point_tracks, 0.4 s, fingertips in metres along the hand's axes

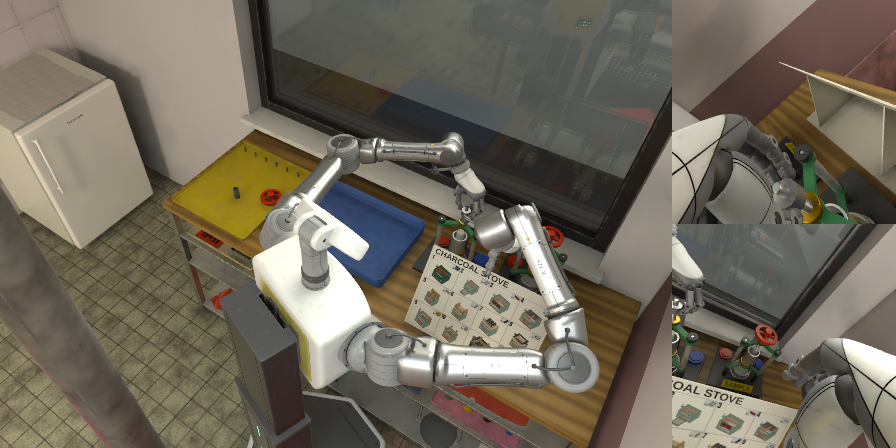R 443 96 1467, 1 68 74, 82 -43 39, 104, tips 9 -10 133, 25 112 135, 6 113 135, -11 113 131. L 435 -46 1836, 1 67 74, -72 -51 47, 29, tips 15 -28 133, 26 -74 135, 7 -74 135, -10 -44 62. Base. Camera 2407, -1 -67 -74
0: (511.1, 229.1, 1.379)
1: (484.3, 269.7, 1.444)
2: (516.7, 248.7, 1.491)
3 thumb: (0.009, -0.010, 0.133)
4 index: (0.025, 0.112, 0.135)
5 middle: (0.006, 0.113, 0.135)
6 ring: (-0.011, 0.113, 0.131)
10: (471.3, 183.2, 1.747)
11: (458.9, 205.5, 1.848)
12: (471.1, 212.8, 1.825)
13 thumb: (0.015, -0.028, 0.133)
14 index: (0.026, -0.074, 0.135)
15 middle: (0.007, -0.074, 0.135)
16 ring: (-0.010, -0.044, 0.062)
base: (0.000, 0.000, 0.000)

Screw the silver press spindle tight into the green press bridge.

0: (511.5, 229.4, 1.379)
1: (484.7, 270.0, 1.443)
2: (517.0, 248.9, 1.491)
5 middle: (0.007, 0.113, 0.135)
10: (471.0, 183.5, 1.747)
11: (457.6, 210.3, 1.834)
12: (472.9, 209.4, 1.836)
13 thumb: (0.015, -0.027, 0.134)
15 middle: (0.007, -0.075, 0.135)
16 ring: (-0.010, -0.043, 0.069)
